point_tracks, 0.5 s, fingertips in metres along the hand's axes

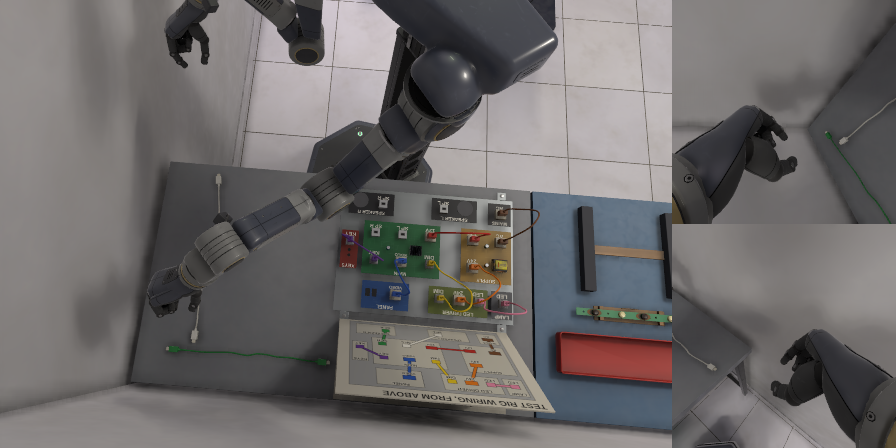R -334 -382 1092, 6 59 80, -98 18 -5, 18, tips 15 24 124, 15 69 125, 6 43 74, -10 40 66, -21 39 60. L -309 162 925, -5 69 72, 100 9 -2, 17, tips 16 -24 124, 15 -69 126, 6 -44 74, -10 -40 66, -21 -39 59. Base. Camera 1206, 1 -24 -97
0: (175.1, 11.0, 0.995)
1: (200.5, 58.7, 1.093)
2: (184.5, 61.3, 1.090)
3 thumb: (0.015, 0.024, 0.124)
4 index: (0.015, 0.069, 0.125)
5 middle: (0.006, 0.043, 0.074)
6 ring: (-0.010, 0.040, 0.066)
7 little: (-0.021, 0.039, 0.060)
10: (166.7, 267.0, 0.839)
11: (188.6, 305.6, 0.925)
12: (170.0, 303.9, 0.926)
13 thumb: (0.016, -0.024, 0.124)
14 index: (0.015, -0.069, 0.126)
15 middle: (0.006, -0.044, 0.074)
16 ring: (-0.010, -0.040, 0.066)
17 little: (-0.021, -0.039, 0.059)
base: (0.000, 0.000, 0.000)

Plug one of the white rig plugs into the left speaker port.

0: (175.4, 10.9, 0.995)
1: (200.7, 58.6, 1.092)
2: (184.9, 61.1, 1.090)
10: (169.1, 273.0, 0.874)
11: (189.7, 311.2, 0.957)
12: (171.6, 309.5, 0.957)
14 index: (0.015, -0.069, 0.125)
